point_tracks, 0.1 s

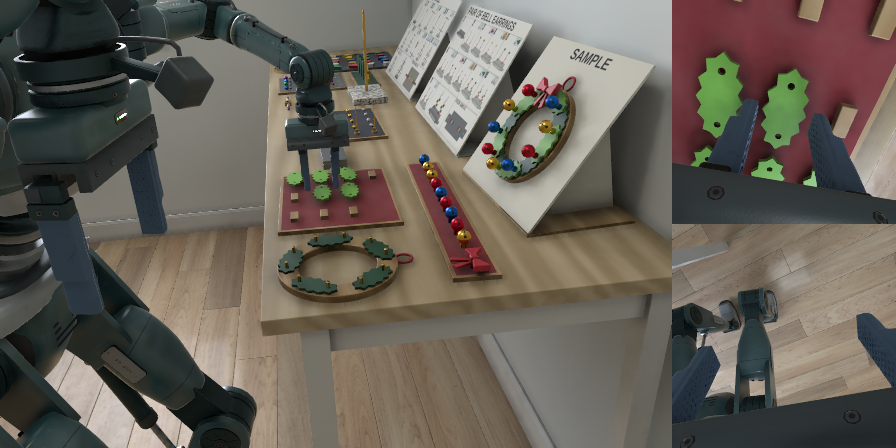R -164 22 459, 7 90 43, -11 44 -89, 110. L -27 -78 1119, 7 90 43, -100 9 -2, 42. Base. Camera 1253, -7 -90 -43
0: (82.1, 97.2, 0.407)
1: (153.6, 215.8, 0.517)
2: (79.6, 299.1, 0.401)
10: (315.2, 118.7, 1.067)
11: (304.0, 182.8, 1.118)
12: (336.9, 180.0, 1.119)
base: (0.000, 0.000, 0.000)

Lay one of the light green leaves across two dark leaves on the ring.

0: (81.9, 97.3, 0.407)
1: (153.4, 215.9, 0.517)
2: (79.4, 299.1, 0.401)
10: (315.5, 123.6, 1.071)
11: (304.4, 187.2, 1.122)
12: (337.1, 184.4, 1.123)
